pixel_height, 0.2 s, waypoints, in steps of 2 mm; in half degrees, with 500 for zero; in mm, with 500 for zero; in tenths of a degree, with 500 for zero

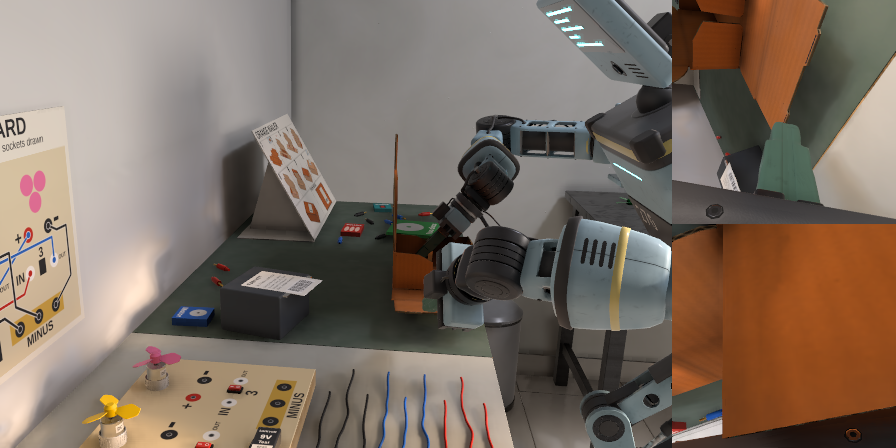R 190 422 1307, -67 74 -3, -12 -14 -98, 3. L 149 369 897, -25 58 78, -3 80 -60, 0. Base. Camera 1232, 0 26 96, 100 -1 0

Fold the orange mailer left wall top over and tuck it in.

R421254404497500500497 L427321415496502505500 B500500500
